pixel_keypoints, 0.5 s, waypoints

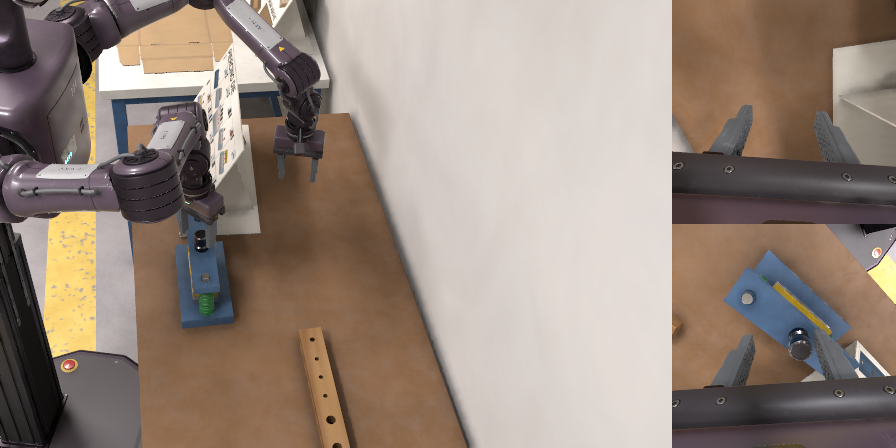R -282 20 1646, -7 71 70, -84 -42 34, 59. L -90 -116 1885, -8 71 70, -99 -12 0, 62. Base. Camera 1401, 8 -71 -70

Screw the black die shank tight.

R343508426367580437325570422 L463365498443422499478428499 B500500500
